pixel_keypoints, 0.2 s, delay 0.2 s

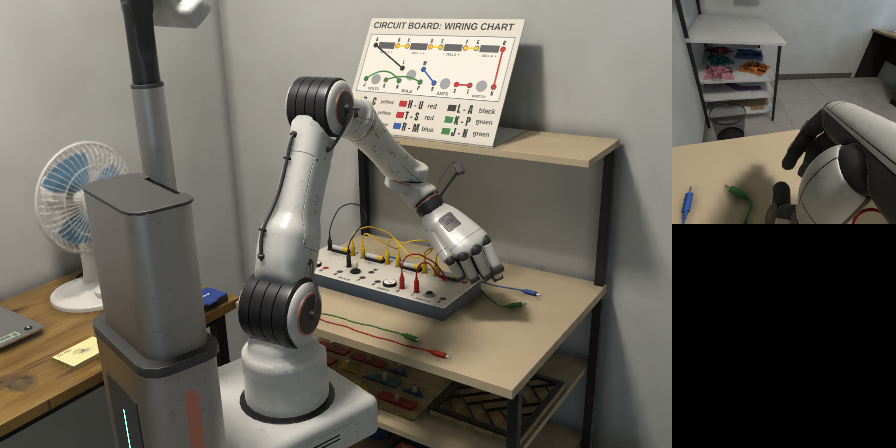R 341 117 1627, 47 77 43, 33 29 -90, 8, tips 24 46 155, 25 88 157, 9 62 106, -14 57 94, -30 55 85. Camera 1519, -5 -94 -34

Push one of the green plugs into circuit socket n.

R639545525658603519662609523t500500500i500500500m500500500r500500500l500500500
